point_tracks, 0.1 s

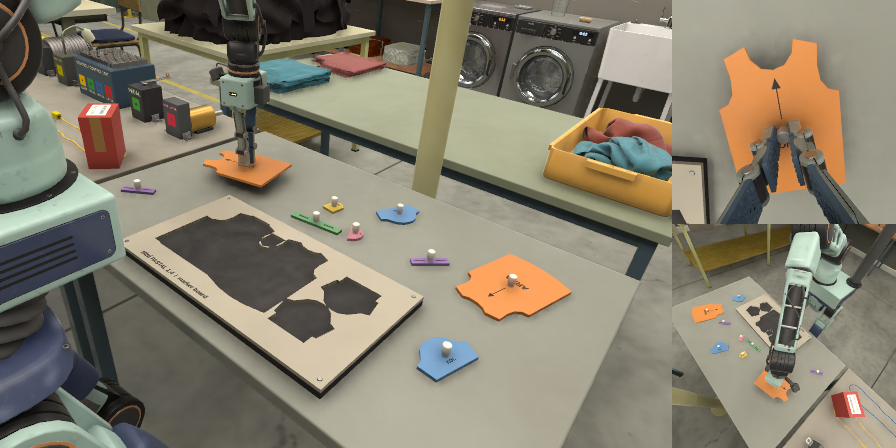R -200 -153 1103, -7 85 52, 34 -47 81, 13. Base. Camera 498, 7 -85 -52
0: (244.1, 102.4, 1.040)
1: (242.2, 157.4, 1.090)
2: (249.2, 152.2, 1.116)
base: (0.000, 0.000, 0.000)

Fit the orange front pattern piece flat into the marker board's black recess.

0: (242.5, 92.3, 1.011)
1: (241.8, 148.4, 1.066)
2: (247.2, 145.4, 1.081)
